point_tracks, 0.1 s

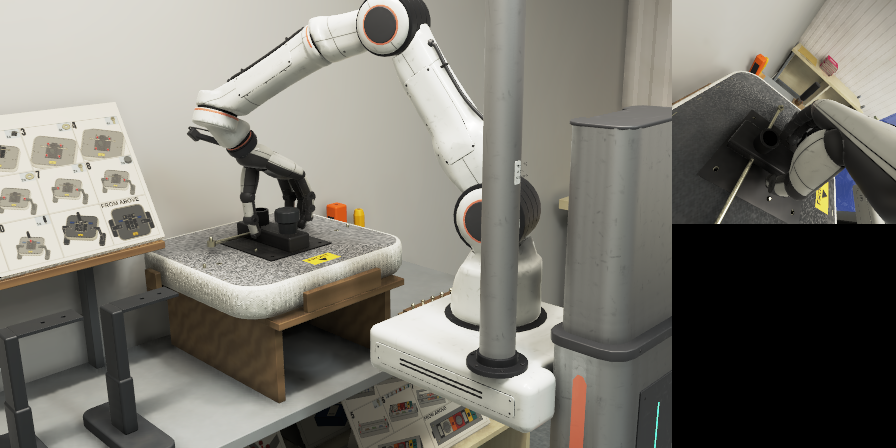R -136 0 1691, 5 97 25, 73 -21 65, 72, tips 21 20 177, 30 113 178, 5 113 178, -17 114 173, -39 117 155. Base. Camera 748, -3 -96 -27
0: (268.2, 168.1, 1.661)
1: (255.0, 227.4, 1.661)
2: (288.4, 218.6, 1.721)
3: (0.021, 0.020, 0.177)
4: (0.030, 0.113, 0.178)
5: (0.005, 0.113, 0.178)
6: (-0.017, 0.114, 0.173)
7: (-0.039, 0.117, 0.155)
base: (0.000, 0.000, 0.000)

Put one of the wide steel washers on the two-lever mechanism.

0: (268.6, 151.0, 1.647)
1: (255.2, 210.9, 1.647)
2: (289.0, 202.5, 1.707)
3: (0.021, 0.019, 0.176)
5: (0.006, 0.114, 0.178)
7: (-0.039, 0.116, 0.155)
